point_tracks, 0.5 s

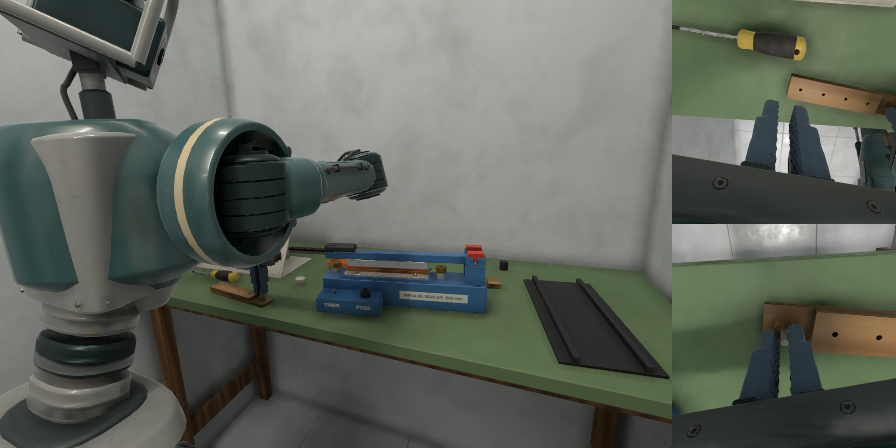R -191 165 872, 6 97 23, -96 -1 28, 10. L -346 0 979, 5 97 23, 82 9 -56, 11. Base. Camera 391, -6 -97 -23
0: (254.7, 242.5, 0.845)
1: (265.2, 288.1, 0.868)
2: (254.6, 287.3, 0.877)
10: (207.9, 181.0, 0.951)
11: (217.2, 223.6, 0.970)
12: (210.3, 222.6, 0.987)
base: (0.000, 0.000, 0.000)

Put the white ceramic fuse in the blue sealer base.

0: (254.4, 240.1, 0.843)
1: (263.2, 285.7, 0.868)
2: (256.1, 285.3, 0.874)
